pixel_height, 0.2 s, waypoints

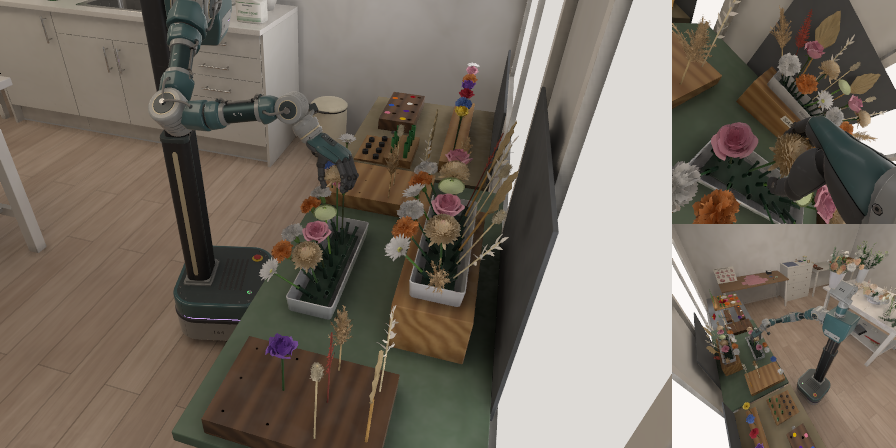R 19 681 1110, 4 98 -17, 96 -9 -27, 47, tips 15 14 125, 22 78 125, 4 74 125, -13 71 122, -28 73 109. Base. Camera 893, 1 59 81, 100 -3 0

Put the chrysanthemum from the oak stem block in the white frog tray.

R336185210500500500498t500501500i500498500m500500500r500500500l500500500 B500499500
